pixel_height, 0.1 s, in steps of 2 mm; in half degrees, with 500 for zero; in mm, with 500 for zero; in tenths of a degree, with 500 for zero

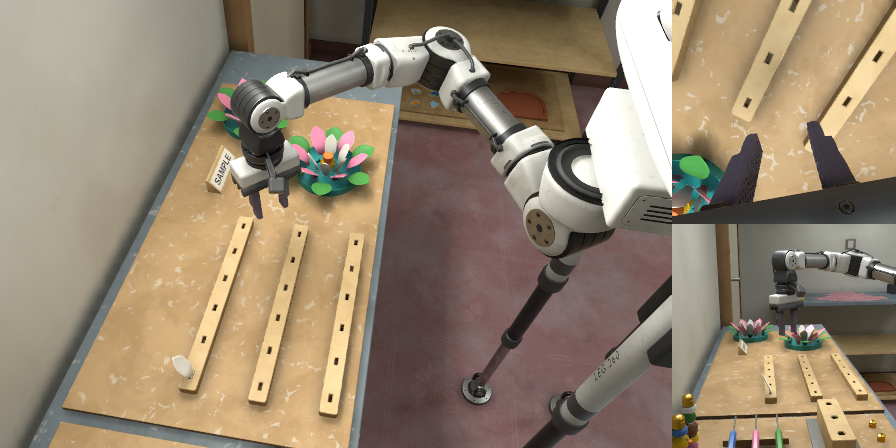R -92 730 645, 3 100 -1, -85 2 -53, 42. Base. Camera 1652, 3 77 64, 100 -4 0

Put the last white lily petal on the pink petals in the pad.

R252229461498477500500 B500500500
